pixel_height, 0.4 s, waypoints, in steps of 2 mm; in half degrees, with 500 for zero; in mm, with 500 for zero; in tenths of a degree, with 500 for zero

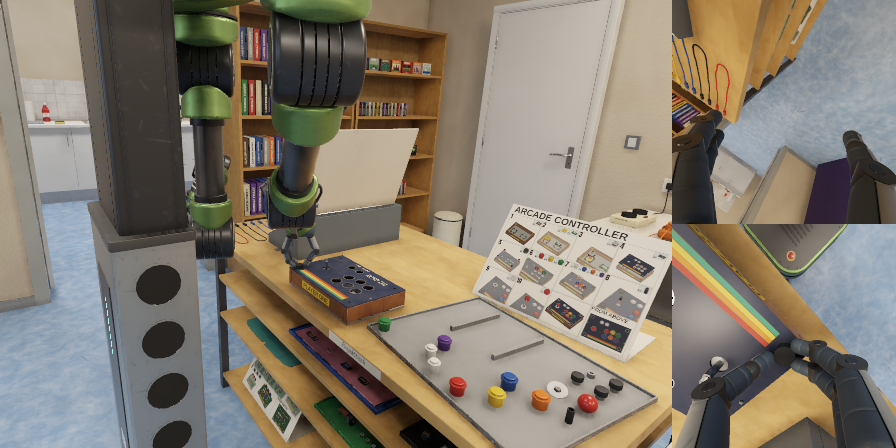R -91 491 1196, -1 100 -1, -100 -1 6, 17, tips 0 -19 143, 12 16 146, -12 14 146. L -425 425 1325, -17 83 52, -50 39 -78, 126, tips 0 75 145, 12 -74 147, -12 -74 147. Base. Camera 1366, 1 29 96, 100 -4 0

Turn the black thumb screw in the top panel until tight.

R299262437501377500501t500500500i500500500m500501500 L199224470500500500500 B500500500
